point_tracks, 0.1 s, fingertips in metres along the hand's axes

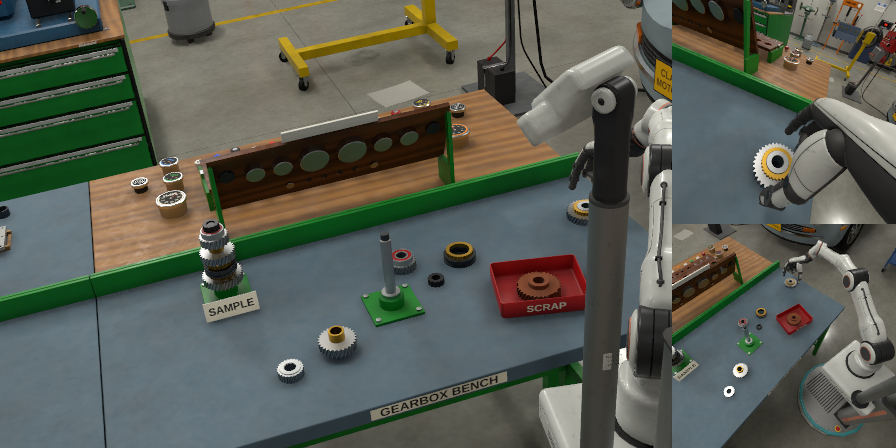R 644 -75 2217, -20 88 43, -32 -47 82, 78, tips 21 -1 177, 22 134 178, 9 62 105, -14 57 94, -30 56 84. Base. Camera 1249, -12 -84 -53
0: (602.7, 150.5, 2.166)
1: (597.9, 202.2, 2.177)
2: (576.4, 185.2, 2.257)
3 thumb: (0.021, -0.001, 0.177)
4 index: (0.022, 0.134, 0.178)
5 middle: (0.009, 0.062, 0.105)
6 ring: (-0.014, 0.057, 0.094)
7 little: (-0.030, 0.056, 0.084)
base: (0.000, 0.000, 0.000)

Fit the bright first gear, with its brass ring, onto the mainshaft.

0: (602.6, 152.8, 2.171)
1: (597.7, 204.3, 2.182)
2: (576.4, 187.4, 2.262)
3 thumb: (0.022, -0.001, 0.177)
